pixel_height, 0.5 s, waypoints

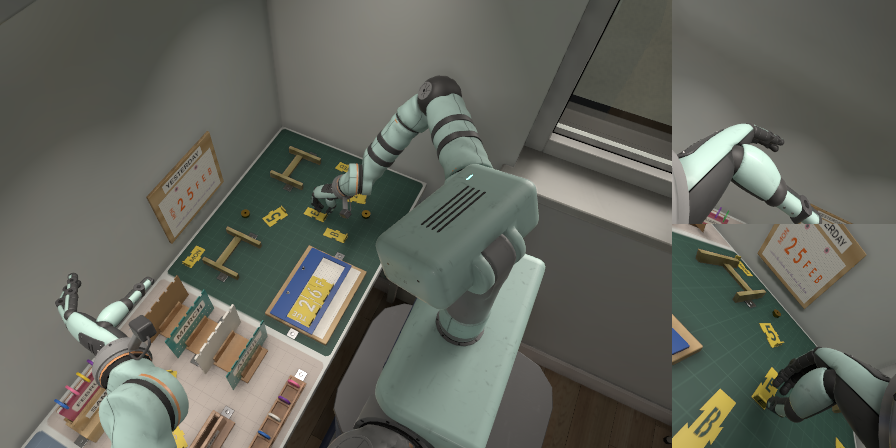R -32 1150 816, 0 100 1, -89 0 46, 12, tips 13 27 104, 20 52 105, 5 52 105. L -303 609 311, 1 28 96, 100 1 -2, 81, tips 13 10 103, 18 -89 104, 3 -89 105. Base. Camera 1196, 0 83 55, 100 0 0

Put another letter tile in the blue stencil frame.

R323214019499500501499t500500500i500499500m500500500 L109282587 B500500500
